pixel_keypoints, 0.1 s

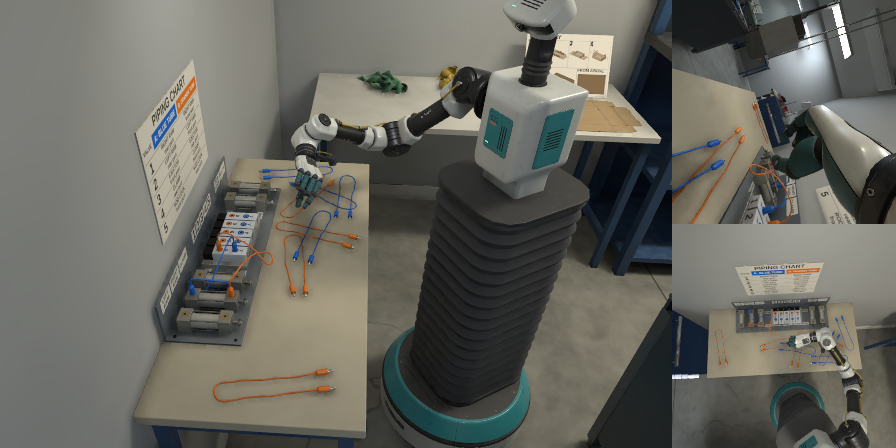R -95 -58 1444, -35 93 -9, 50 11 -86, 13, tips 15 27 124, 15 67 126, 6 43 75, -10 40 66, -21 39 60. Base. Camera 1864, 2 -79 -61

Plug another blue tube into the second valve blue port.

R483415503464472504472475501t500500500i500500500m500500500r500500500l500500500 B500500500
